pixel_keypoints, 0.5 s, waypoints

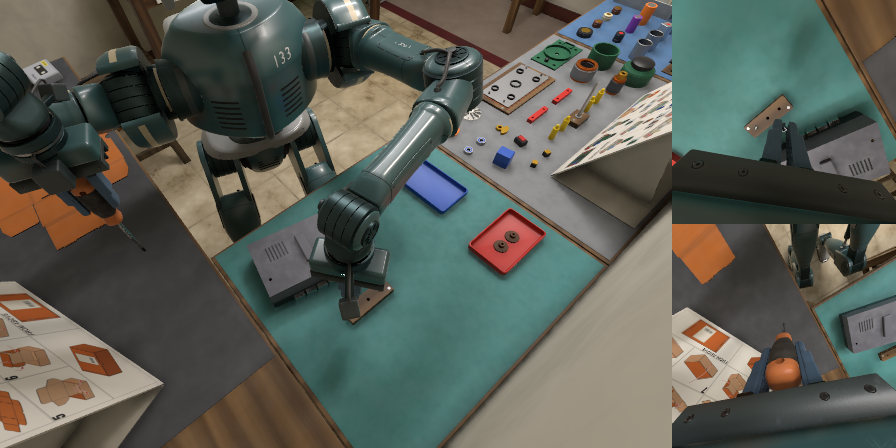R -358 -33 561, 3 54 84, 94 -31 16, 31. L 25 113 631, 5 56 82, -97 -18 18, 8. Base. Camera 676, -5 -56 -83

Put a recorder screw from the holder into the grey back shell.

R207380499256469504269463495 L444520522453568522460581517 B500500500
